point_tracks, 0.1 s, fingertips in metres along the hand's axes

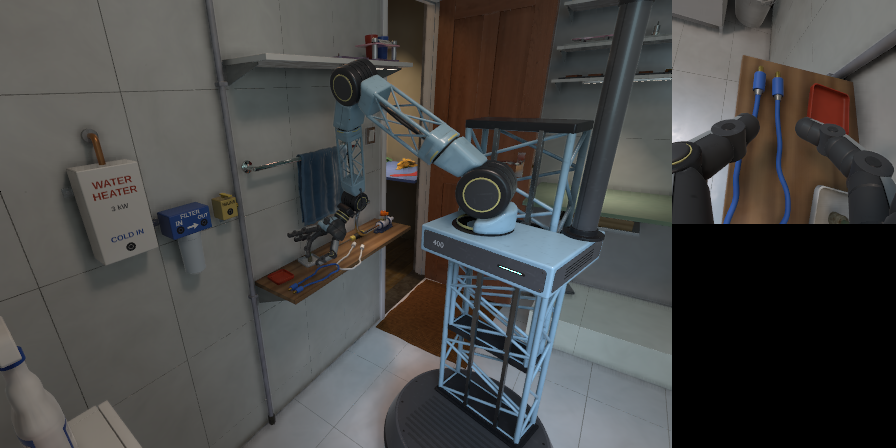R -89 125 1348, -59 81 -8, -74 -50 45, 33, tips 0 -35 176, 30 125 157, 0 21 178, -30 125 157. Base. Camera 1467, -4 -93 -36
0: (330.3, 230.2, 1.357)
1: (317.2, 258.6, 1.336)
2: (307.6, 251.3, 1.360)
3 thumb: (0.000, -0.035, 0.176)
4 index: (0.030, 0.125, 0.157)
5 middle: (0.000, 0.021, 0.178)
6 ring: (-0.030, 0.125, 0.157)
base: (0.000, 0.000, 0.000)

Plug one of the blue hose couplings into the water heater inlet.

0: (330.3, 230.2, 1.357)
1: (316.3, 258.0, 1.338)
2: (308.3, 251.9, 1.358)
3 thumb: (0.000, -0.030, 0.176)
5 middle: (0.000, 0.016, 0.178)
